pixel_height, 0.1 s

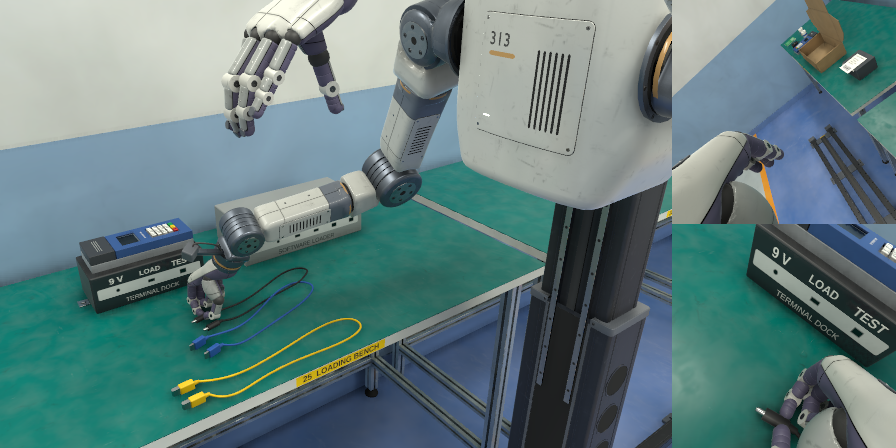R -272 680 990, -3 97 -26, -73 16 67, 0, tips 18 34 106, 19 55 108, 6 43 71, -10 41 63, -21 39 57. L -51 151 592, 0 100 0, 82 0 57, 96, tips 15 12 123, 21 -106 124, 4 -106 125, -13 -107 122, -28 -104 102. Base. Camera 677, 0 43 90, 100 1 0

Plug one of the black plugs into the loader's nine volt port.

R204317002500500500499t500504499i501494497m500500498r500500498l500501499 L286110526 B500500500
